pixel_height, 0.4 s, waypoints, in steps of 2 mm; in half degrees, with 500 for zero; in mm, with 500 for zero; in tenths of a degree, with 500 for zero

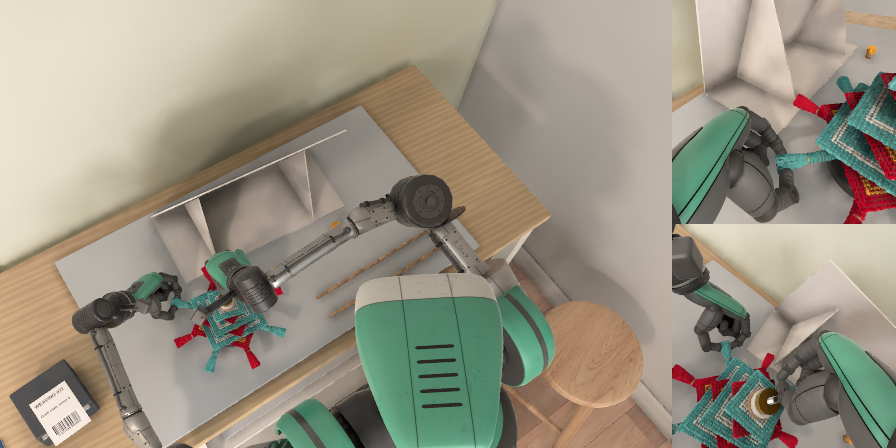R -121 1278 536, -1 100 2, -56 -2 83, 0, tips 14 48 118, 17 63 125, 7 44 71, -10 40 61, -21 40 56. L -228 1416 556, 57 82 -6, -10 -1 -100, 5, tips 17 -30 107, 18 -57 109, 6 -45 63, -10 -43 55, -22 -42 51. Base. Camera 2261, 7 88 47, 100 -8 0

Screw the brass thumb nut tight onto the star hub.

R223290490500415497538t504455507i498508500m500500503r500500503l500499504 L177303421500499500495t500494495i504517489m500500500r500500500l501500500 B500500500
